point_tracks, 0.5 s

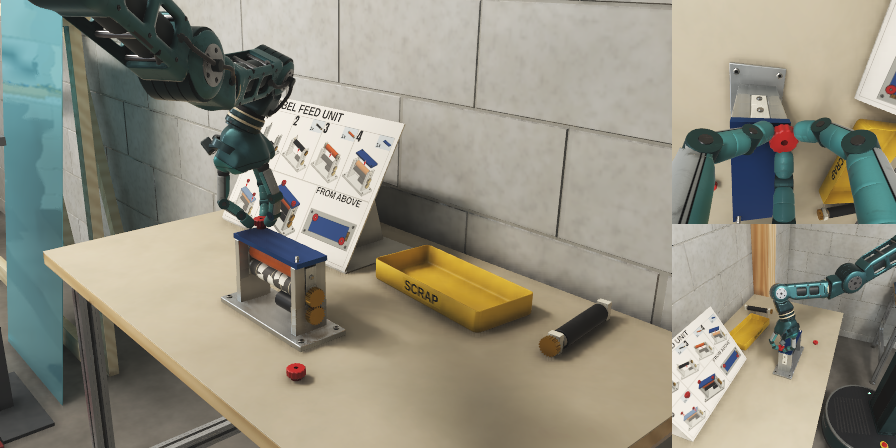R -126 -12 1244, 20 90 39, 93 -29 21, 22, tips 0 -19 151, 17 10 152, -17 10 152. Base. Camera 552, 0 -94 -33
0: (241.9, 148.2, 1.198)
1: (247.3, 219.3, 1.240)
2: (271.4, 212.0, 1.248)
3: (0.000, -0.019, 0.151)
4: (0.017, 0.010, 0.152)
5: (-0.017, 0.010, 0.152)
base: (0.000, 0.000, 0.000)

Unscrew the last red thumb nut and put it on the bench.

0: (254.9, 149.9, 1.181)
1: (258.7, 219.3, 1.232)
2: (261.5, 210.9, 1.255)
3: (0.000, -0.013, 0.149)
4: (0.008, 0.004, 0.148)
5: (-0.008, 0.004, 0.148)
